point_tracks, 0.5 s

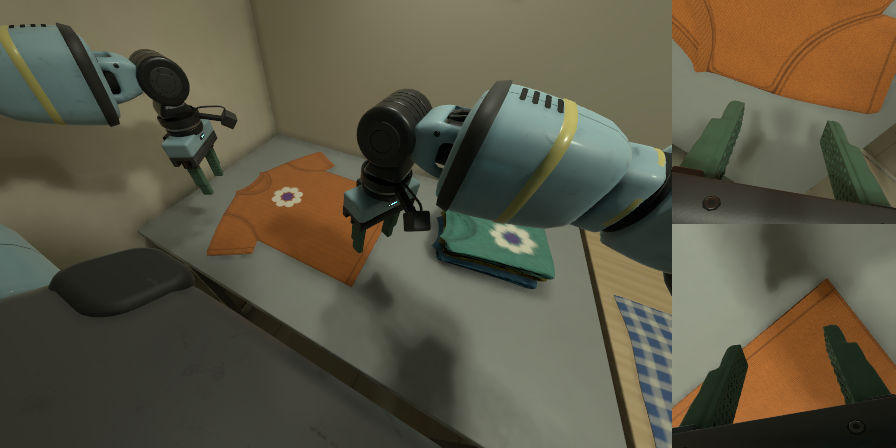R 69 25 420, 0 66 75, -84 41 -35, 59. L -290 -104 526, 0 66 75, 0 75 -66, 59. Base. Head 29 49. Camera 1252, 0 -66 -75
0: (382.1, 186.3, 0.330)
1: (388.0, 227.5, 0.434)
2: (355.0, 245.5, 0.406)
10: (185.5, 129.0, 0.436)
11: (204.9, 189.8, 0.500)
12: (217.1, 168.9, 0.552)
base: (0.000, 0.000, 0.000)
head: (0.499, 0.851)

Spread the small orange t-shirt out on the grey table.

0: (371.0, 202.7, 0.374)
1: (373.0, 234.2, 0.483)
2: (354.1, 255.3, 0.448)
10: (203.8, 143.7, 0.490)
11: (216.2, 195.0, 0.559)
12: (232.7, 178.5, 0.602)
head: (0.500, 0.851)
